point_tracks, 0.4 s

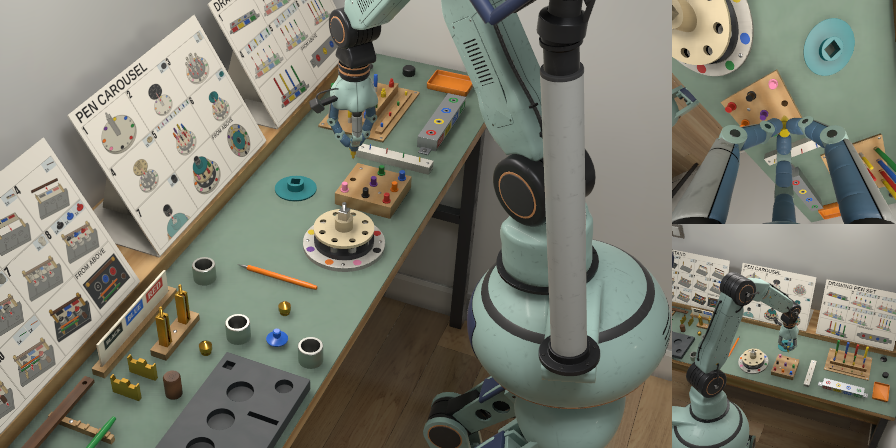R 34 -162 1950, 0 79 61, -14 -61 78, 7, tips 0 -11 146, 10 6 146, -10 6 146. Base. Camera 1187, 0 -79 -61
0: (353.1, 87.2, 1.876)
1: (353.4, 144.2, 1.940)
2: (351.3, 136.8, 1.960)
3: (0.000, -0.011, 0.146)
4: (0.010, 0.006, 0.146)
5: (-0.010, 0.006, 0.146)
base: (0.000, 0.000, 0.000)

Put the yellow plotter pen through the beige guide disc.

0: (342.2, 76.1, 1.796)
1: (342.7, 134.9, 1.862)
2: (341.1, 129.2, 1.877)
3: (0.000, -0.003, 0.142)
4: (0.000, 0.000, 0.140)
5: (0.000, 0.000, 0.140)
